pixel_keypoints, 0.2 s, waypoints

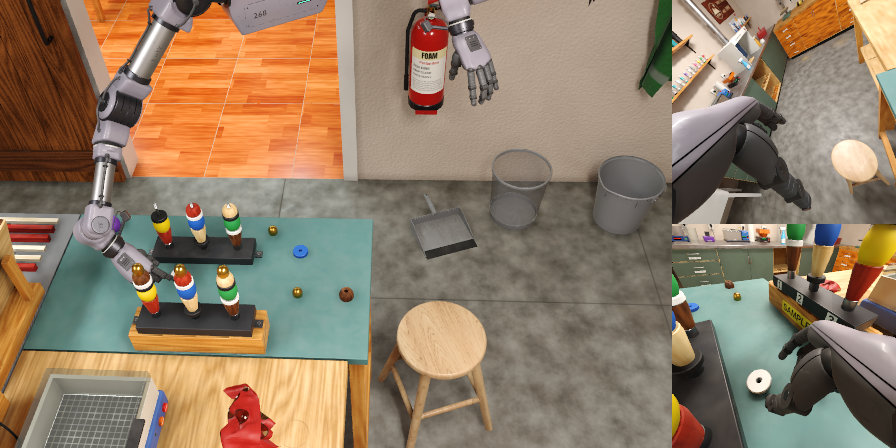R -475 129 1850, 41 32 85, 61 60 -52, 36, tips 15 11 124, 24 81 126, 5 43 74, -11 40 66, -27 38 59. L 328 -346 1727, 5 68 73, -44 -65 62, 96, tips 15 12 123, 26 -105 124, 5 -106 125, -16 -106 122, -40 -102 103. Base. Camera 1482, -5 -68 -73

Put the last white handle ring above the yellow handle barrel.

R302552507325559508337581506t500500500i500500500m500501500r500499499l500500500 L631235500 B500500500
